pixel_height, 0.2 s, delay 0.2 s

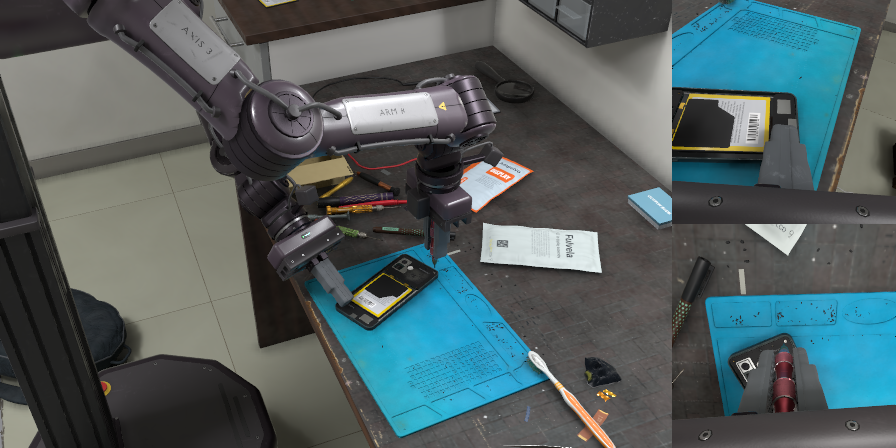R 122 797 964, 0 100 1, 45 1 -89, 15. L -23 839 901, 58 51 -63, -74 0 -67, 0. Camera 863, -3 61 79, 100 4 0

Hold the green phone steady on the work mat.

R434245065500601500486 L342297018501500501500
